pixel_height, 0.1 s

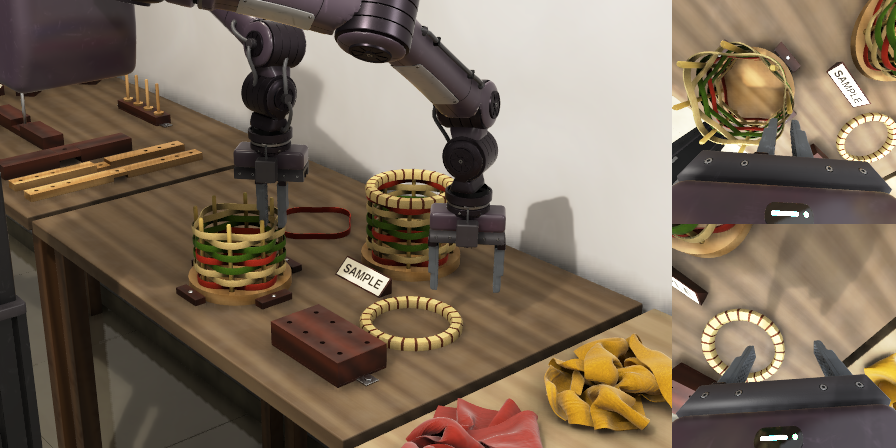R 194 751 1550, 0 100 0, 99 0 -12, 84. L -106 690 1661, 0 100 0, 99 0 -17, 19. Base. Camera 821, 0 39 92, 100 1 0

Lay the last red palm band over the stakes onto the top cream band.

R464281070 L272200158
